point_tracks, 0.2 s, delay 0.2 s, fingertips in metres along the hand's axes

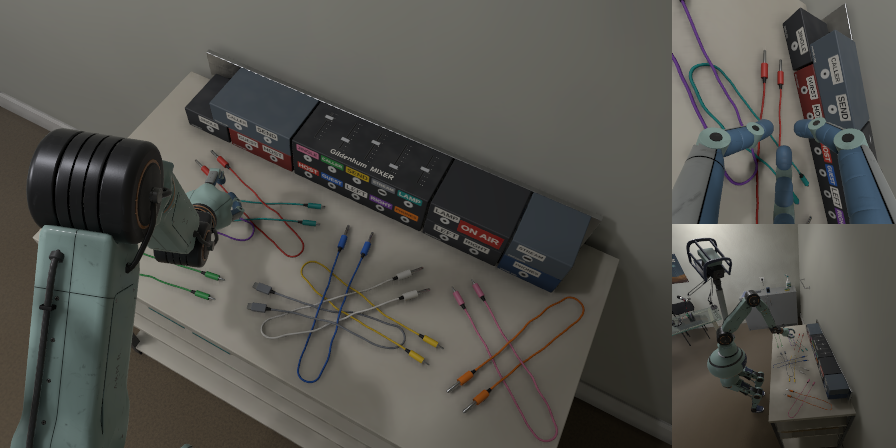R -226 -63 1136, 5 -37 93, 89 -41 -20, 26, tips 0 -21 146, 18 10 146, -18 10 147. Base. Camera 1046, 2 -52 -86
0: (203.9, 211.9, 1.025)
1: (209.8, 195.5, 1.141)
2: (229.6, 185.8, 1.132)
3 thumb: (0.000, -0.021, 0.146)
4 index: (0.018, 0.010, 0.146)
5 middle: (-0.018, 0.010, 0.147)
base: (0.000, 0.000, 0.000)

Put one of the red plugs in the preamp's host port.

0: (225.1, 198.7, 1.052)
1: (215.0, 186.4, 1.163)
2: (232.3, 172.1, 1.159)
4 index: (0.017, 0.010, 0.147)
5 middle: (-0.017, 0.010, 0.147)
